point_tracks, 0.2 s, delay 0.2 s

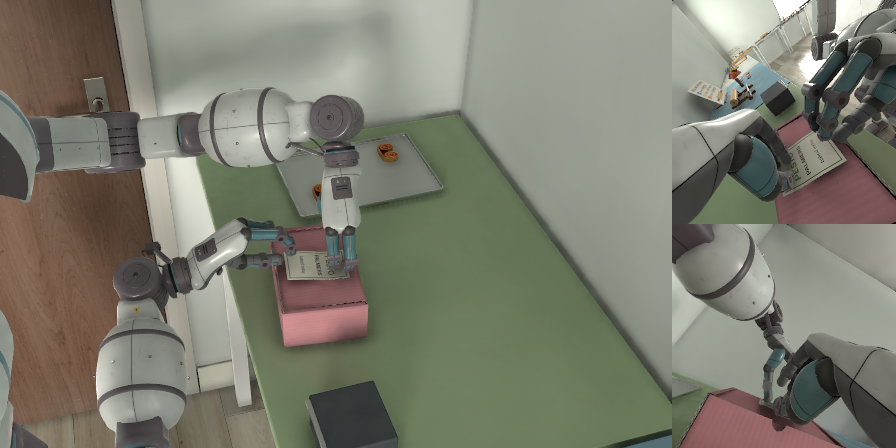R -103 49 1538, 81 16 57, 50 -68 -53, 18, tips 22 38 153, 30 77 155, 6 77 154. L 1 57 1564, 0 76 65, -17 -64 75, 12, tips 24 -41 152, 30 -73 153, 6 -75 153. Base. Camera 1154, 1 -77 -64
0: (219.4, 240.7, 1.470)
1: (273.2, 257.3, 1.548)
2: (283.2, 243.1, 1.528)
3: (0.022, 0.038, 0.153)
4: (0.030, 0.077, 0.155)
5: (0.006, 0.077, 0.154)
10: (335.5, 203.5, 1.486)
11: (334.1, 248.4, 1.576)
12: (337.1, 260.1, 1.552)
13: (0.024, -0.041, 0.152)
14: (0.030, -0.073, 0.153)
15: (0.006, -0.075, 0.153)
base: (0.000, 0.000, 0.000)

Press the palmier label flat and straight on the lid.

0: (220.4, 240.7, 1.470)
1: (274.2, 257.3, 1.549)
2: (284.2, 243.2, 1.529)
4: (0.030, 0.078, 0.155)
5: (0.006, 0.078, 0.155)
10: (336.2, 207.6, 1.492)
11: (334.7, 252.5, 1.582)
12: (337.8, 264.6, 1.556)
13: (0.022, -0.042, 0.152)
14: (0.030, -0.075, 0.154)
15: (0.006, -0.077, 0.154)
